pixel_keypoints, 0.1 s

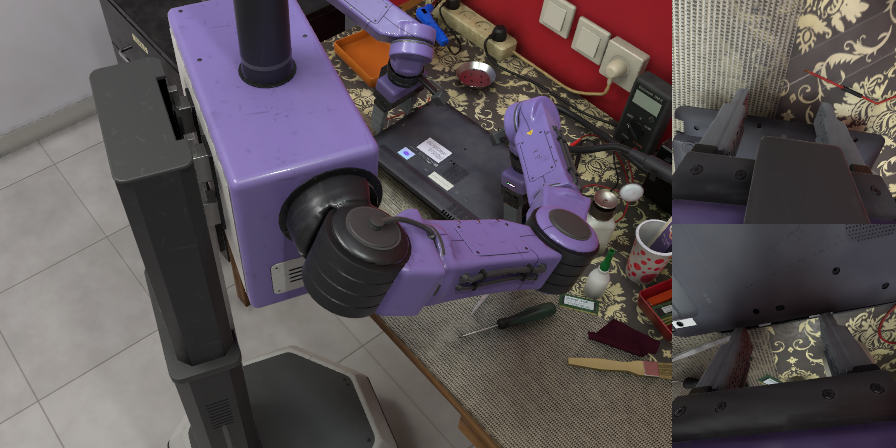R 349 -12 1350, 14 73 67, 76 -51 41, 70. L 115 -222 1522, -12 50 86, 76 -52 40, 70. Base. Camera 1096, -1 -63 -78

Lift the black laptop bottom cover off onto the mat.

R638405502622497506655463502 L526272503536317502502347504 B500500500
